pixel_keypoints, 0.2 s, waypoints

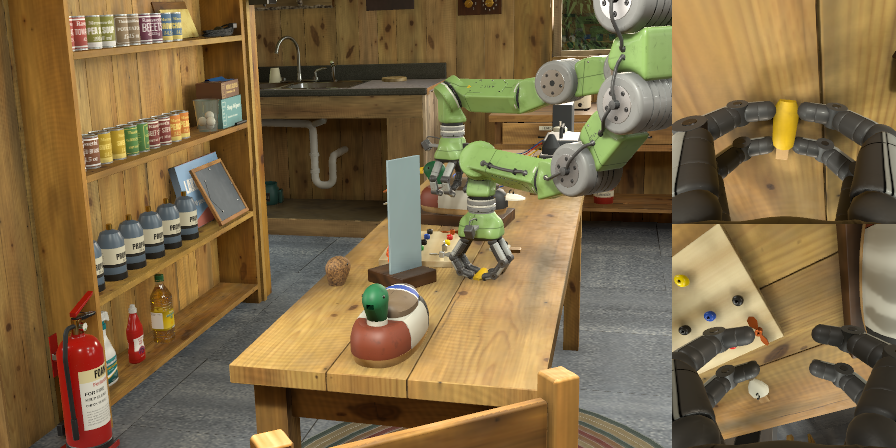R 295 -73 2265, 4 97 23, 63 -20 75, 47, tips 19 -32 130, 18 31 131, -18 32 130, -18 -32 130. L 313 117 1934, 4 97 23, -88 -8 47, 17, tips 18 19 130, 18 -15 130, -18 -16 130, -18 16 130. Base. Camera 1375, -4 -97 -23

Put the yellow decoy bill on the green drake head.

R625394487619468487630462486t500500500i500501500m500500500r500500500 L643487498638566496649568500t500496498i500507497m500507497r500493497 B500500500
